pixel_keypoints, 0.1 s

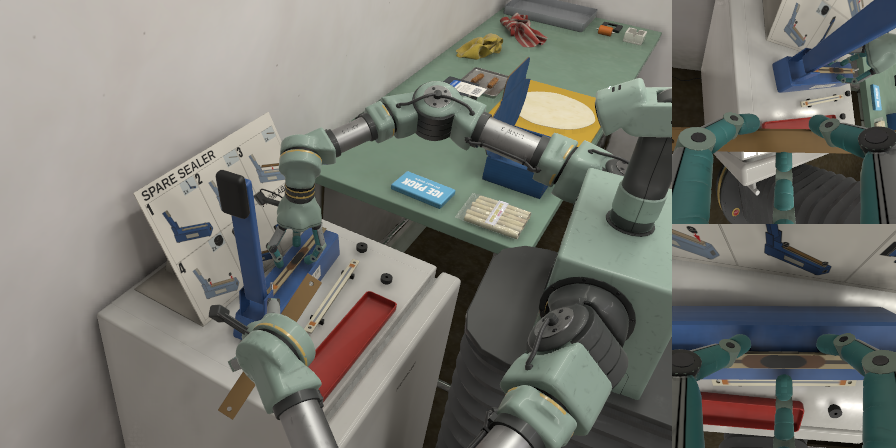R -80 65 1384, -6 80 59, 81 -31 50, 59, tips 0 -45 146, 39 22 146, -20 12 147. L -103 188 1024, -13 13 98, 5 -99 14, 46, tips 0 36 146, 31 -17 147, -19 -11 150. Base. Camera 968, 6 -80 -59

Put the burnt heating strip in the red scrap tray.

R464479502445557501479537504t500500500i500500500m500500499 L437684500435653499434703501t500498500i496499499m508505497 B500500500
